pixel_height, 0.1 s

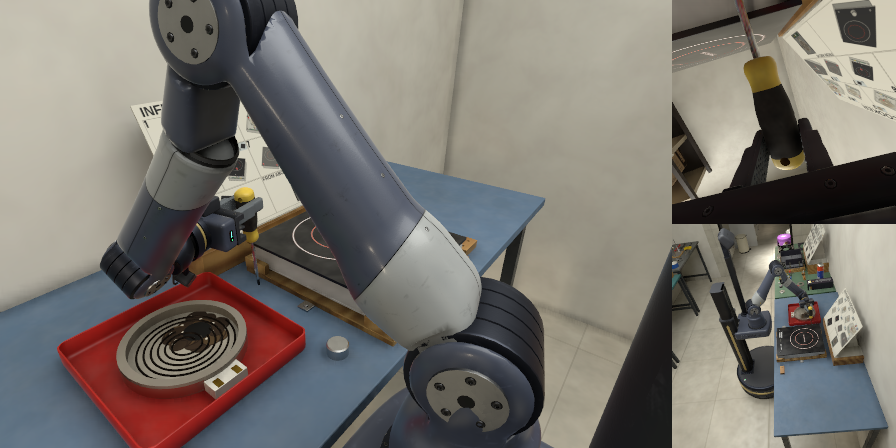R -155 292 659, 46 0 89, -89 1 46, 33. Base. Camera 466, 0 45 89, 100 0 0

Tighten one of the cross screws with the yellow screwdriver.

R246208163500500500497
